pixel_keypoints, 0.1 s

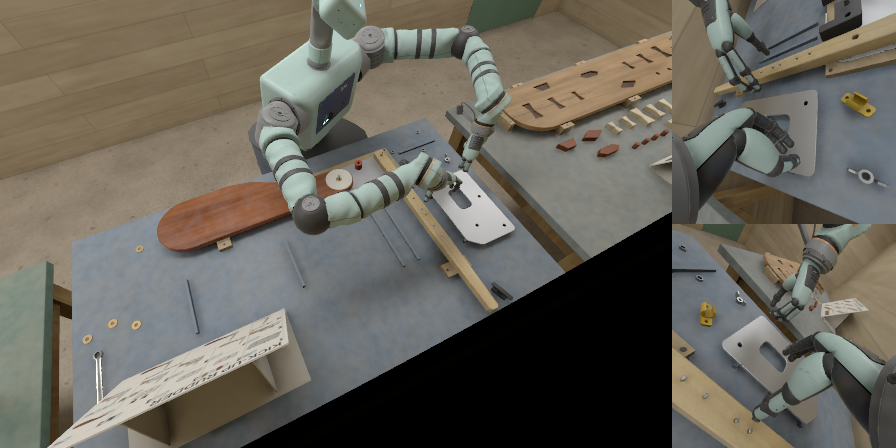R 308 -92 925, 9 48 87, 90 -41 14, 77, tips 13 -6 105, 17 84 106, 3 84 106. L 408 -195 1003, 11 30 95, 32 -91 26, 10, tips 13 -27 104, 18 -50 105, 3 -51 105. Base. Camera 845, -3 -52 -85

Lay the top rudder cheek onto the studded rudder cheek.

R628409504605458505633438502t500500500i500500500m500500500 L639377506627399507625415505i500500500m500500500 B500500500
